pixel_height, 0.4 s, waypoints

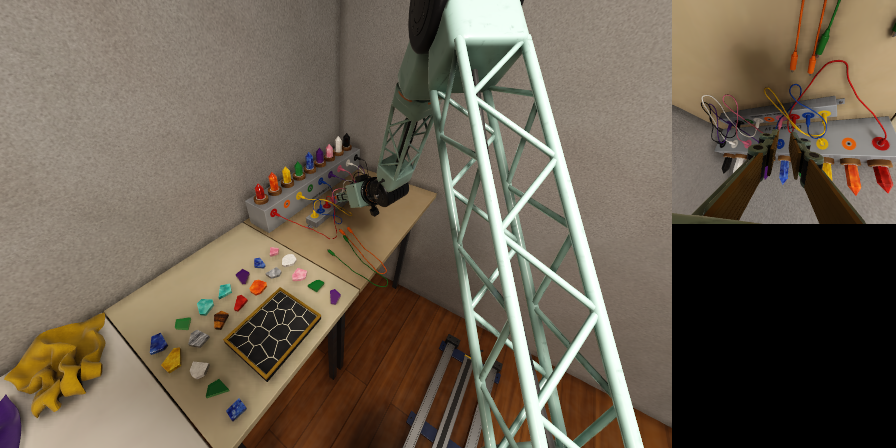R 32 628 929, -37 57 73, -89 0 -45, 22. Base. Head -2 40. Camera 774, 0 64 77, 100 0 0

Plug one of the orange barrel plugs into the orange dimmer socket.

R351221066500499499500 B500500500
